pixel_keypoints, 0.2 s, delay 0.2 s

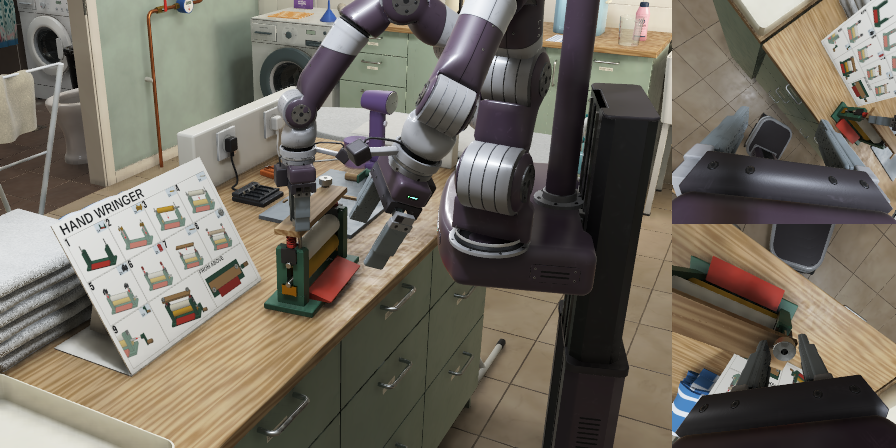R -71 -9 1588, 0 91 41, 24 40 -89, 40. L 46 17 1147, -42 75 51, -18 -62 77, 94. Base. Camera 836, 0 -92 -40

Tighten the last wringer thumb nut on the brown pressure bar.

R462406500452486495474498506 L571417500 B500500500
